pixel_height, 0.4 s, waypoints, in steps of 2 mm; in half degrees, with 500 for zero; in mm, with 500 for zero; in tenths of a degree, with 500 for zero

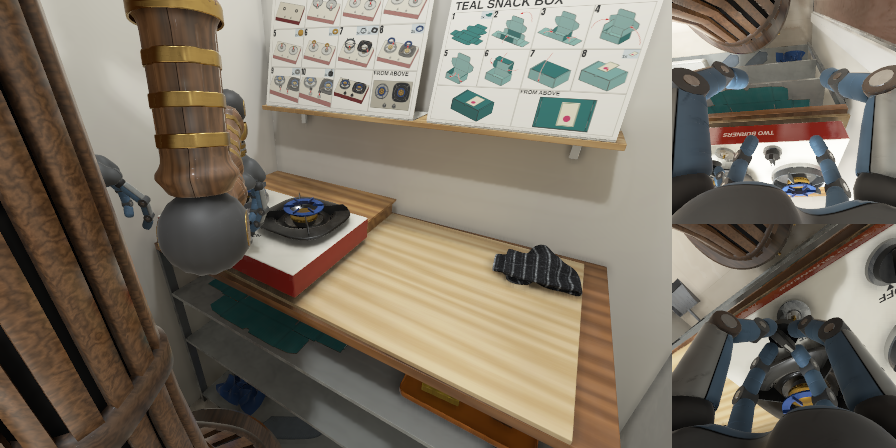R -240 403 768, 0 100 0, 36 0 93, 34, tips 0 -26 178, 20 0 180, 0 28 178, -25 0 180. L -530 379 711, 9 99 11, -99 10 -10, 120, tips 0 70 179, 69 0 179, 0 -69 179, -69 0 179. Base. Camera 1362, -1 47 88, 100 1 0

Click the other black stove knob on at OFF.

R239222478500525500485t500514493i476500486m500479490r523500487 L115226491500500500501t500500500i500500500m500500500r500500500 B500500500
